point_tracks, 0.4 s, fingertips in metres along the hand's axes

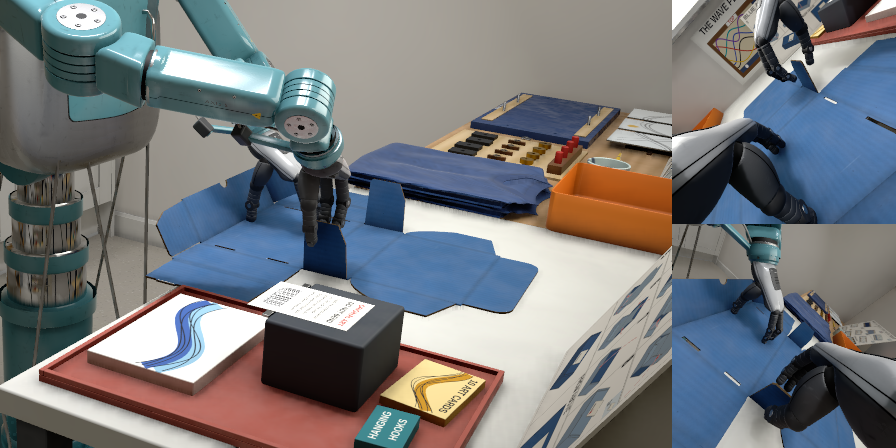R -23 9 1263, -8 94 34, 41 -28 87, 32, tips 15 23 125, 21 70 125, 4 71 125. L -85 -5 1437, -8 95 31, -91 -19 36, 89, tips 15 5 124, 21 -99 125, 4 -99 125. Base. Camera 1281, 9 -94 -32
0: (325.2, 144.9, 1.222)
1: (310.1, 234.9, 1.240)
2: (326.5, 224.0, 1.285)
3 thumb: (0.015, 0.023, 0.125)
4 index: (0.021, 0.070, 0.125)
5 middle: (0.004, 0.071, 0.125)
10: (284.9, 145.0, 1.399)
11: (249.6, 213.2, 1.457)
12: (312.0, 226.7, 1.417)
13 thumb: (0.015, 0.005, 0.124)
14 index: (0.021, -0.099, 0.125)
15 middle: (0.004, -0.099, 0.125)
base: (0.000, 0.000, 0.000)

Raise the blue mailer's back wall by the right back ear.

0: (327.3, 146.6, 1.221)
1: (311.9, 236.6, 1.240)
2: (328.2, 225.7, 1.285)
3 thumb: (0.015, 0.024, 0.125)
5 middle: (0.004, 0.070, 0.125)
10: (286.8, 152.3, 1.402)
11: (247.7, 217.8, 1.462)
12: (312.3, 234.8, 1.421)
13 thumb: (0.014, 0.006, 0.124)
15 middle: (0.005, -0.107, 0.126)
